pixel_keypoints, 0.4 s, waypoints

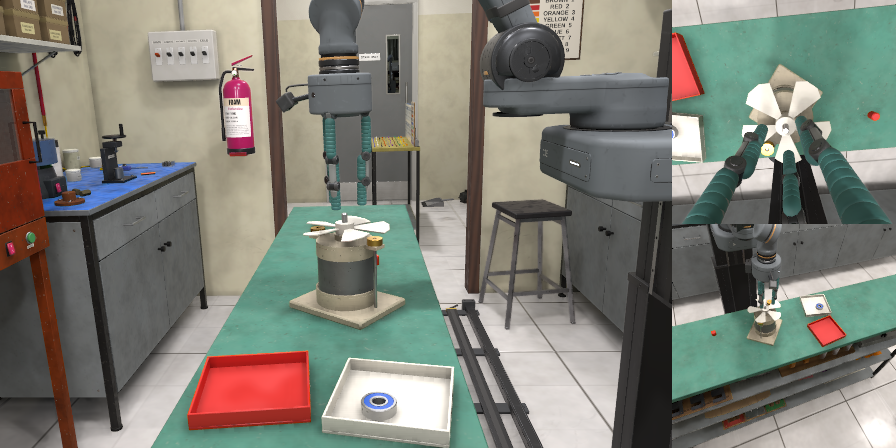R 13 -44 905, 4 97 25, -57 -18 80, 44. Base. Camera 1232, -3 -97 -24

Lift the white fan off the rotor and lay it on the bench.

R505382512 B500500500
